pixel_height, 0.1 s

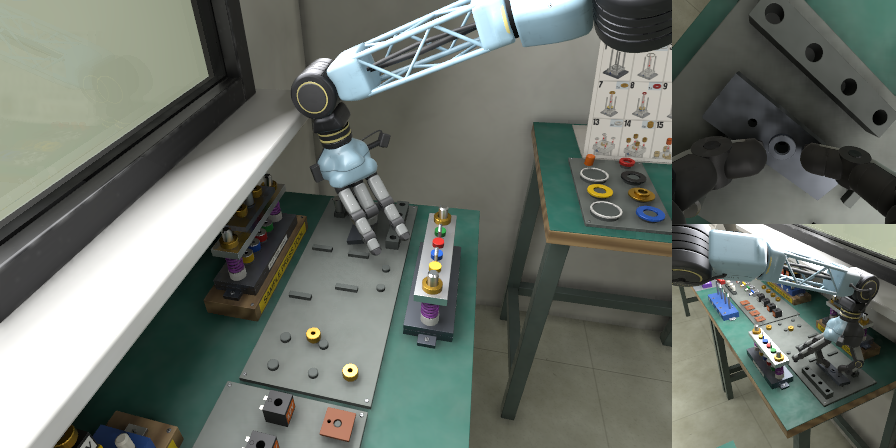R 18 537 732, 23 97 -5, 38 -14 -92, 24, tips 0 -25 158, 30 121 160, 0 22 160, -30 125 157. Camera 561, -4 60 80, 100 7 0

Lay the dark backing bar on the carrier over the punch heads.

R362219019500500500495t500504500i500504497m500497500r500500500
